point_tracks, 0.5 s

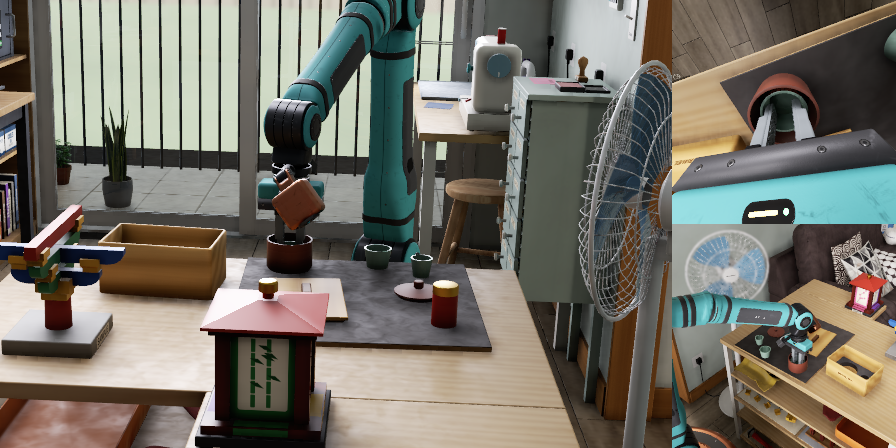R -82 43 1965, -3 96 27, 99 6 -11, 23. Camera 613, 3 -96 -27
0: (290.3, 181.5, 1.933)
1: (277.2, 246.0, 1.967)
2: (300.7, 247.5, 1.963)

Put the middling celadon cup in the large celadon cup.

0: (296.4, 155.7, 1.922)
1: (287.2, 221.3, 1.955)
2: (302.6, 222.3, 1.952)
